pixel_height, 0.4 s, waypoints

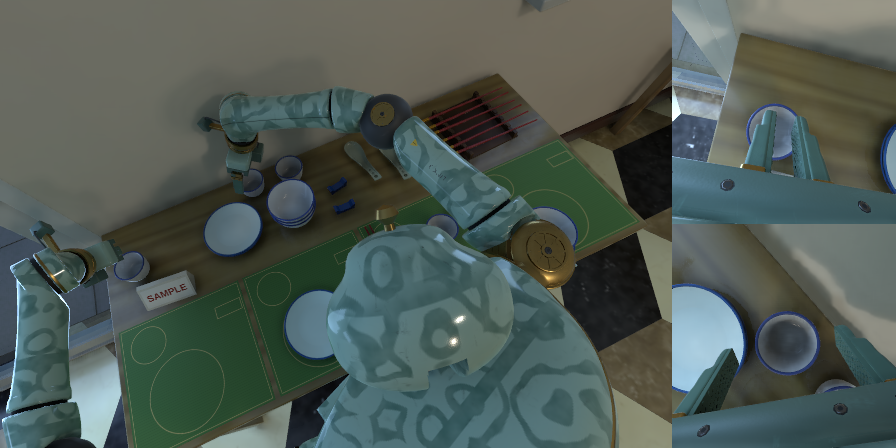R -294 694 500, -29 96 4, 10 -1 99, 94. L -559 665 277, -23 83 51, 91 0 40, 17. Base. Camera 784, -8 89 44, 100 9 0

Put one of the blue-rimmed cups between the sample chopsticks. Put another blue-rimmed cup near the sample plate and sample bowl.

R244173079500499501500 L112255112500500500540
